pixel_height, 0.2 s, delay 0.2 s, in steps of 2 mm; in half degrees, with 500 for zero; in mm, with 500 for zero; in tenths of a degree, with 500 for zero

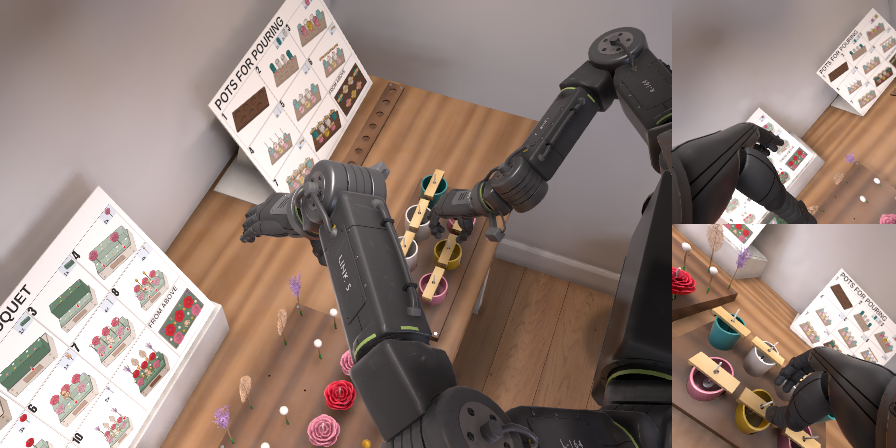R 163 1097 774, -1 100 -2, -89 0 45, 25, tips 13 20 105, 21 58 105, 5 58 105, -8 35 54, -18 33 48. L -88 781 545, 0 100 0, 83 0 -56, 81, tips 13 10 103, 18 -89 104, 3 -90 105, -11 -90 102, -24 -88 86. Base. Camera 1993, -3 81 59, 100 4 0

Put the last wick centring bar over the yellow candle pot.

R449231450500500500505t500495500i499505500m500505500r500499501l500500501 L291241606 B500500500
